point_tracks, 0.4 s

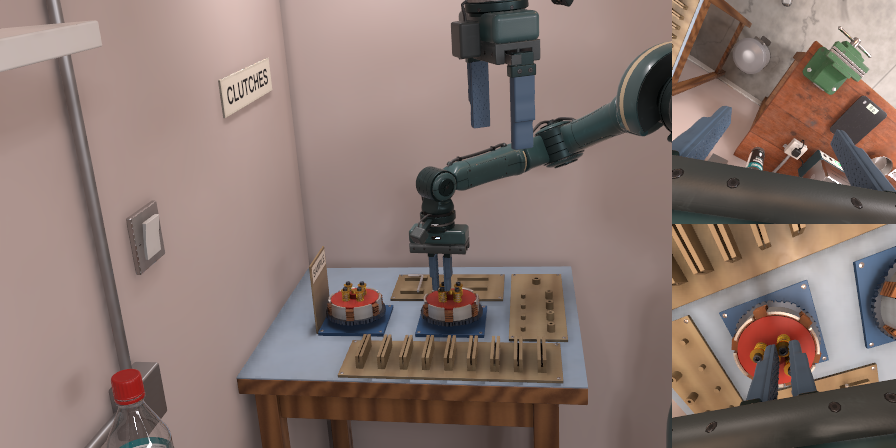R 212 120 1612, 9 95 31, -94 -2 34, 13. L 175 -105 861, 9 95 31, 18 29 -94, 110. Base. Camera 724, -9 -95 -31
0: (437.5, 226.3, 1.574)
1: (448.9, 283.2, 1.606)
2: (432.6, 282.5, 1.617)
10: (495.5, 9.8, 0.823)
11: (522.9, 136.7, 0.800)
12: (478.0, 114.9, 0.922)
base: (0.000, 0.000, 0.000)

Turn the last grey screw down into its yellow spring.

0: (437.3, 225.9, 1.574)
1: (450.0, 279.8, 1.620)
2: (431.1, 285.0, 1.604)
10: (495.3, 9.7, 0.823)
11: (522.8, 136.6, 0.800)
12: (477.9, 114.8, 0.922)
